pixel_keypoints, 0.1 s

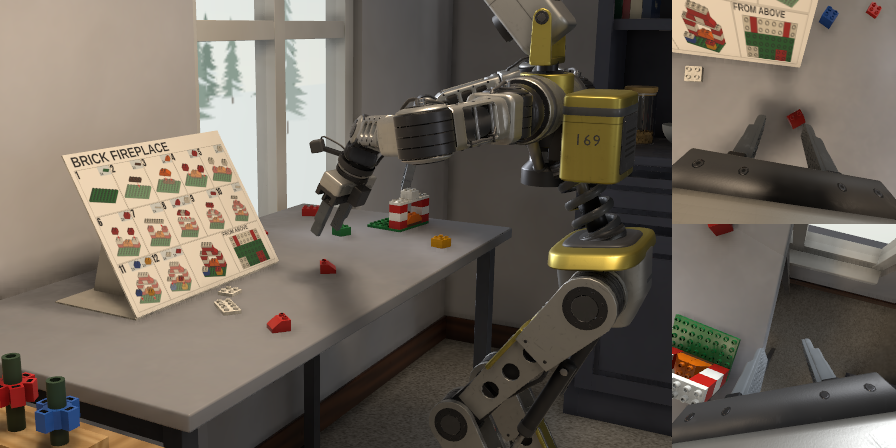R 183 -103 2305, -23 95 23, 6 -22 97, 50. L -16 3 1691, -38 79 48, 62 -17 77, 50. Base. Camera 479, 0 -98 -22

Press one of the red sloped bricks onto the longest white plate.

R580374500 L509436476487509471473522464 B500500500
